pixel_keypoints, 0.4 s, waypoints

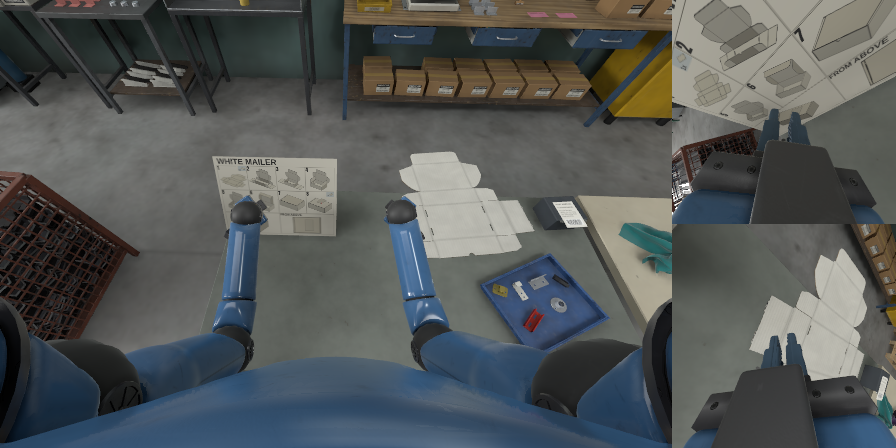R 213 -40 918, 20 -6 98, 63 -76 -18, 11. L -276 -47 918, -20 -11 97, 57 80 21, 17. Base. Head 0 58. Camera 915, 0 -53 -85

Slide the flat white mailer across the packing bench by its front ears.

R596481502587496498592493503 L448481500450493497445487503 B500500500
